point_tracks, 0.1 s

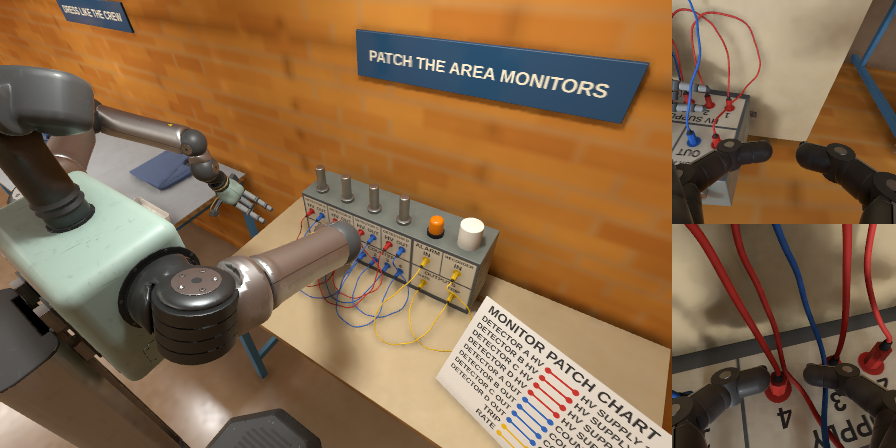R 16 107 1371, 23 21 95, -83 -47 30, 23, tips 0 -19 129, 23 103 129, 0 22 130, -23 102 130. L -307 -54 1251, 27 45 85, -86 -29 42, 16, tips 0 18 129, 23 -100 131, 0 -16 130, -23 -103 129. Base. Camera 1071, -9 -73 -68
0: (331.8, 247.2, 1.257)
1: (344.3, 254.8, 1.365)
2: (334.6, 249.0, 1.378)
3: (0.000, -0.019, 0.129)
4: (0.023, 0.103, 0.129)
5: (0.000, 0.022, 0.130)
6: (-0.023, 0.102, 0.130)
10: (225.0, 188.3, 1.148)
11: (239.6, 205.6, 1.259)
12: (247.8, 208.5, 1.243)
13: (0.000, 0.018, 0.129)
14: (0.023, -0.100, 0.131)
15: (0.000, -0.016, 0.130)
16: (-0.023, -0.103, 0.129)
base: (0.000, 0.000, 0.000)

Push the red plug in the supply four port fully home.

0: (330.7, 246.1, 1.245)
1: (343.1, 253.7, 1.353)
2: (334.0, 248.3, 1.365)
3: (0.000, -0.019, 0.130)
4: (0.023, 0.102, 0.129)
5: (0.000, 0.018, 0.130)
6: (-0.023, 0.106, 0.126)
10: (225.1, 188.3, 1.148)
11: (239.7, 205.5, 1.259)
12: (247.9, 208.5, 1.243)
13: (0.000, 0.019, 0.129)
14: (0.023, -0.103, 0.129)
15: (0.000, -0.016, 0.131)
